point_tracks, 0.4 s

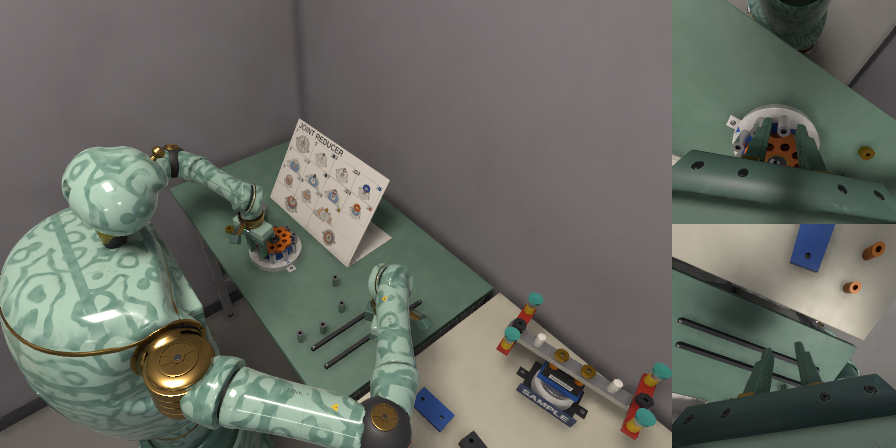R 110 266 986, 0 71 71, -30 67 -68, 30. L -229 78 1240, 1 70 71, -81 -41 41, 33. Base. Camera 1002, 0 -71 -71
0: (386.3, 307.7, 0.901)
1: (384.4, 327.7, 1.002)
2: (379.6, 346.0, 0.969)
10: (251.3, 220.7, 1.154)
11: (250.8, 245.5, 1.250)
12: (264.0, 253.3, 1.229)
base: (0.000, 0.000, 0.000)

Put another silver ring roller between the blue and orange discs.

0: (386.3, 307.8, 0.901)
1: (384.4, 327.8, 1.002)
2: (379.7, 346.0, 0.969)
10: (259.5, 229.1, 1.087)
11: (259.2, 254.1, 1.185)
12: (271.4, 264.1, 1.159)
